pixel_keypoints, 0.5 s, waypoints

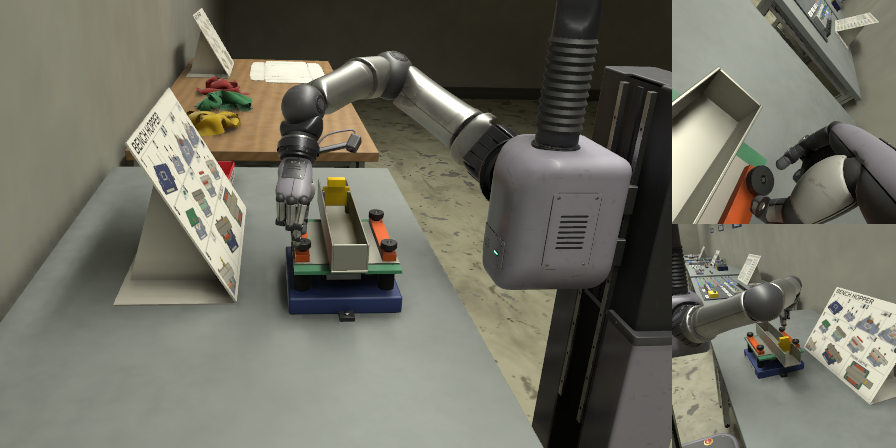R -56 16 1005, -3 92 40, -12 39 -91, 20, tips 13 17 104, 12 62 105, 5 36 62, -8 34 55. Base. Camera 522, 4 -92 -38

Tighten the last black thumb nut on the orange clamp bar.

R467415507453521495479529514t500500500i500500500m500500500r500500500 B500500500
